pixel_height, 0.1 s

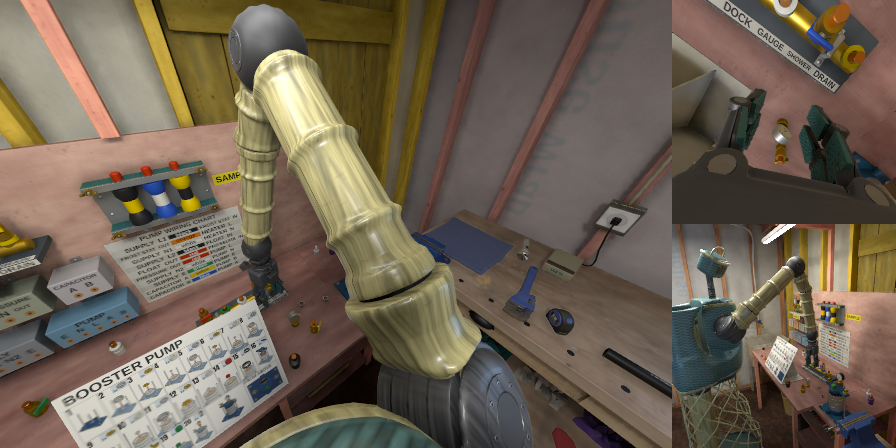R -239 675 512, 0 100 0, 53 0 85, 56. Base. Head -49 35. Camera 822, 0 58 81, 100 0 0

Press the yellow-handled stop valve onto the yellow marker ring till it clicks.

R286297132500490499501 B500500500
